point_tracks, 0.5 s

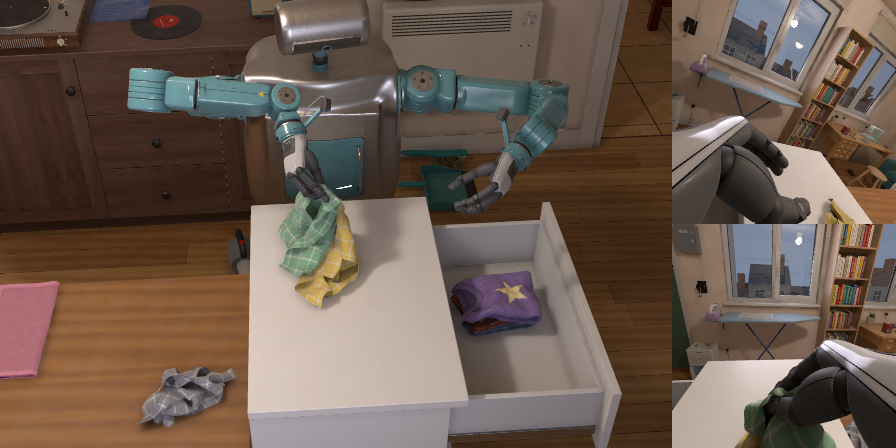R -27 -60 1930, 58 78 22, -37 50 -78, 0, tips 19 45 123, 22 55 127, 5 37 119. L 251 -61 1903, -92 36 18, -10 -65 75, 41, tips 15 -19 124, 15 -77 126, 4 -74 126. Base. Camera 1600, -2 -76 -65
0: (288.2, 148.3, 1.903)
1: (324.0, 192.1, 1.938)
2: (320.3, 196.7, 1.922)
3: (0.019, 0.045, 0.123)
4: (0.022, 0.055, 0.127)
5: (0.005, 0.037, 0.119)
10: (512.3, 171.8, 1.881)
11: (454.0, 184.1, 1.926)
12: (460.0, 202.7, 1.880)
13: (0.015, -0.019, 0.124)
14: (0.015, -0.077, 0.126)
15: (0.004, -0.074, 0.126)
base: (0.000, 0.000, 0.000)

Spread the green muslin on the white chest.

0: (295.2, 167.8, 1.928)
1: (329.4, 206.6, 1.983)
2: (328.2, 211.7, 1.967)
3: (0.020, 0.076, 0.105)
4: (0.019, 0.025, 0.112)
5: (0.005, 0.036, 0.118)
10: (517.3, 176.0, 1.879)
11: (458.1, 183.8, 1.925)
12: (462.5, 202.4, 1.878)
14: (0.014, -0.077, 0.125)
15: (0.004, -0.075, 0.126)
